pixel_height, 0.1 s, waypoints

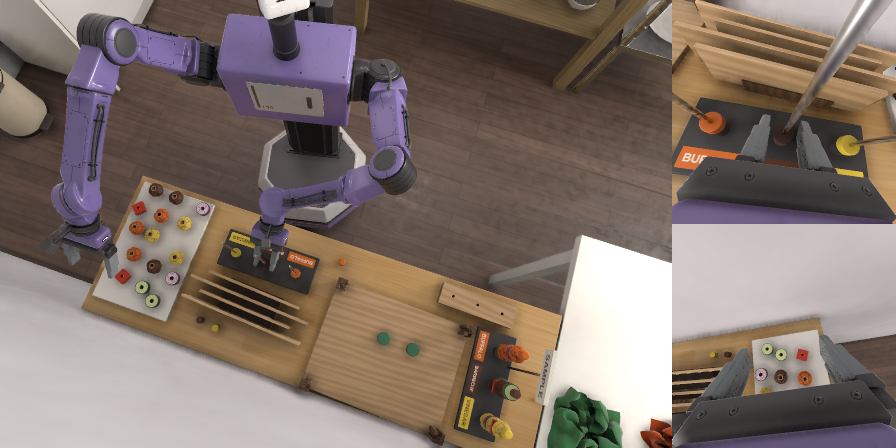R -597 1050 144, -20 79 -58, -95 0 32, 94. L -211 1250 176, -23 70 -67, -95 0 32, 39. Base. Camera 1303, 0 97 23, 100 0 0

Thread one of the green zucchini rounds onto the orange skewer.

R092263253500501500500 L269250092 B500500500
